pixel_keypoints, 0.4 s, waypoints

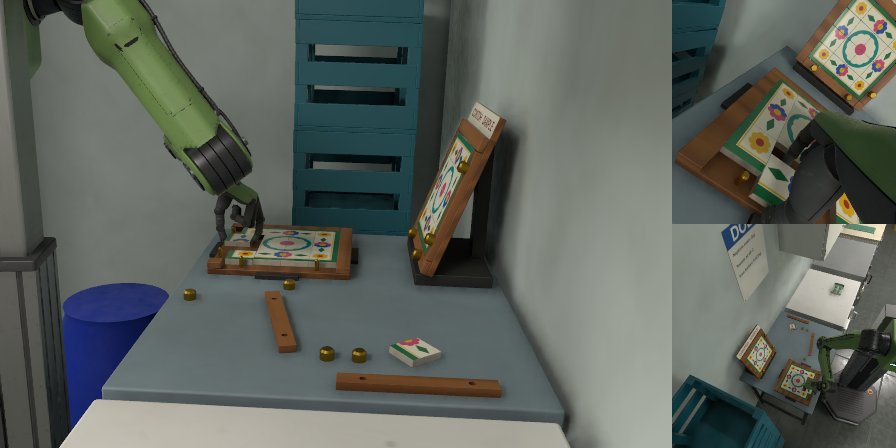R -197 23 1407, -3 97 23, 100 4 -3, 34, tips 15 13 125, 15 79 126, 6 45 63, -11 43 56. Base. Camera 1283, 3 -96 -27

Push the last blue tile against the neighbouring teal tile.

R404430500389515500419516500t500495500i500507500m500499506r500499505
